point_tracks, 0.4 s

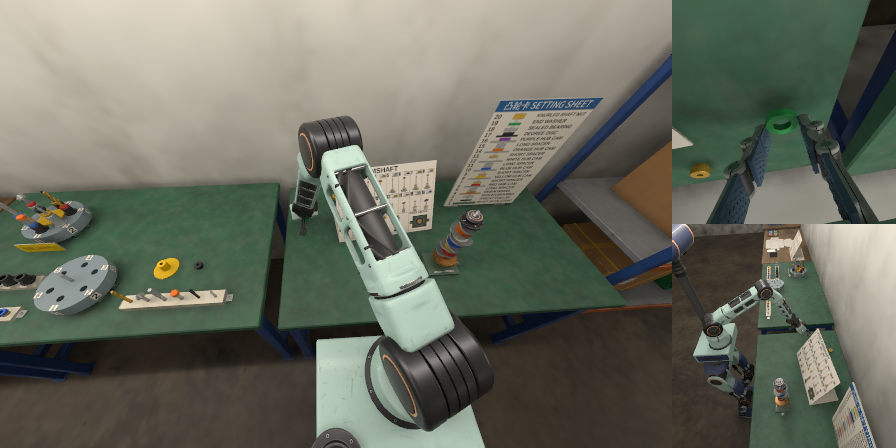R -145 -38 996, -16 8 98, -96 21 -17, 37. Base. Camera 805, 0 -63 -78
0: (302.8, 210.9, 0.878)
1: (308.7, 213.3, 1.000)
2: (296.1, 215.8, 0.991)
base: (0.000, 0.000, 0.000)

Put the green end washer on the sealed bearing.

0: (310.2, 207.6, 0.798)
1: (311.4, 211.8, 0.918)
2: (306.6, 212.8, 0.914)
